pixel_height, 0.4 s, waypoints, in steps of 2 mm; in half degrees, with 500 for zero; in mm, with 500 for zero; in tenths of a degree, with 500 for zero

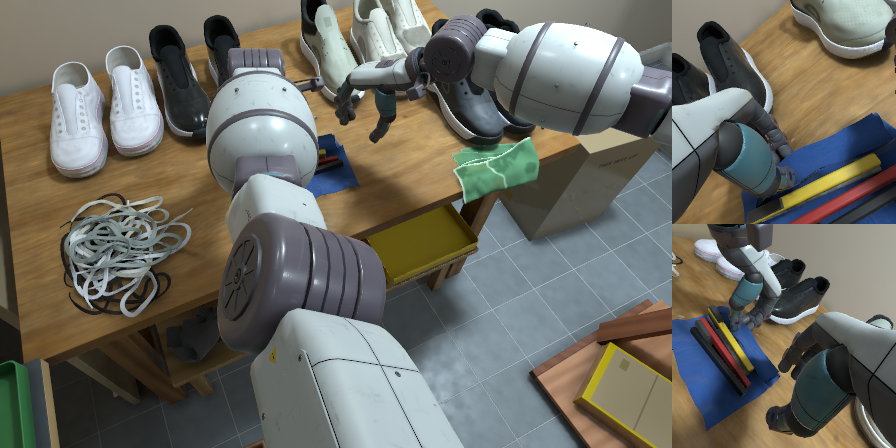R 60 647 677, -15 99 -6, -77 -8 63, 50, tips 22 23 153, 30 93 154, 6 94 154. L -125 702 674, 5 99 -15, 33 -16 -93, 13, tips 21 -43 154, 30 -77 154, 6 -75 155. Base. Camera 1495, 1 83 56, 100 -1 0

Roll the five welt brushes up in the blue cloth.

R360124424501500500501t500499500m500500500 L271144397505500502487t500492500i500507500m500508500 B500500500
